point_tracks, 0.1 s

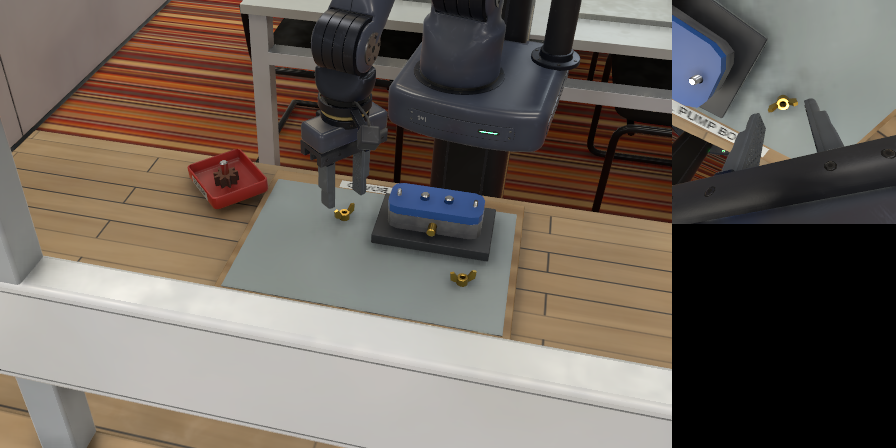R 11 -46 1093, 0 79 62, -80 37 -47, 44. Camera 1544, 0 -78 -62
0: (343.8, 115.3, 1.018)
1: (360.8, 182.5, 1.108)
2: (324.5, 198.3, 1.078)

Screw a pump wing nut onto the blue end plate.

0: (343.7, 120.6, 1.023)
1: (360.7, 187.1, 1.112)
2: (324.6, 203.0, 1.082)
